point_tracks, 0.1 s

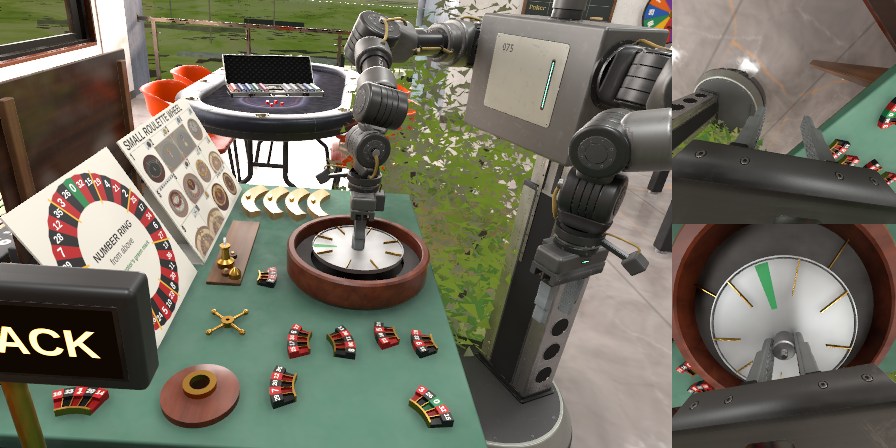R 48 35 1011, -6 89 45, 2 -45 89, 28. L 356 141 778, -6 89 45, -89 15 -43, 49. Base. Camera 557, 6 -89 -45
0: (362.4, 187.0, 0.957)
1: (357.6, 244.7, 0.989)
2: (357.1, 234.0, 1.032)
10: (573.6, 245.2, 0.724)
11: (537.4, 314.0, 0.763)
12: (566.9, 304.3, 0.793)
base: (0.000, 0.000, 0.000)

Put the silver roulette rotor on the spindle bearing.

0: (362.4, 188.6, 0.959)
1: (357.4, 243.0, 1.004)
2: (357.2, 238.5, 1.021)
10: (573.9, 245.0, 0.724)
11: (537.6, 313.8, 0.763)
12: (567.2, 304.1, 0.793)
